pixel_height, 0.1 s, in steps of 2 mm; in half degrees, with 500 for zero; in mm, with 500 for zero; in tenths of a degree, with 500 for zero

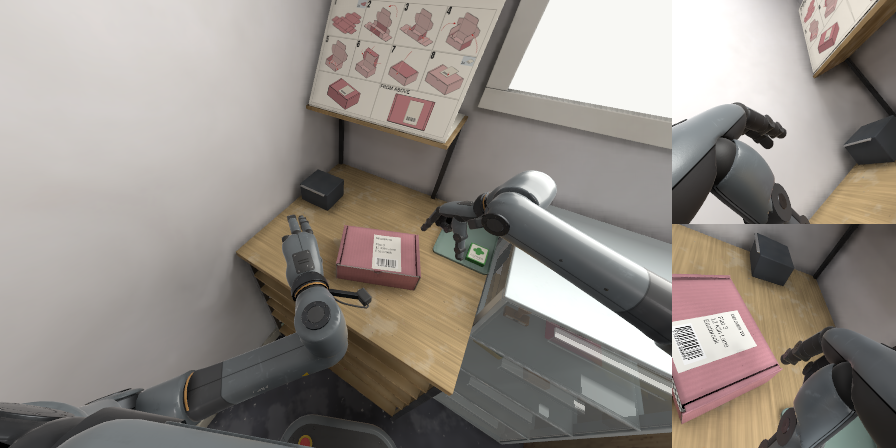R 269 487 402, -3 99 -12, -39 9 92, 69, tips 16 -12 122, 29 103 124, 6 44 75, -13 41 67. L -75 449 352, -22 70 67, 24 71 -66, 96, tips 17 13 122, 29 -106 123, 6 -107 125, -13 -40 67. Base. Camera 1375, 0 73 68, 100 0 0

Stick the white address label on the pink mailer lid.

R421241435494496497499t500500500i500502500m500500500r500500500 L302244463500500500500t500500500i500500500m500500500r500500500 B500500500
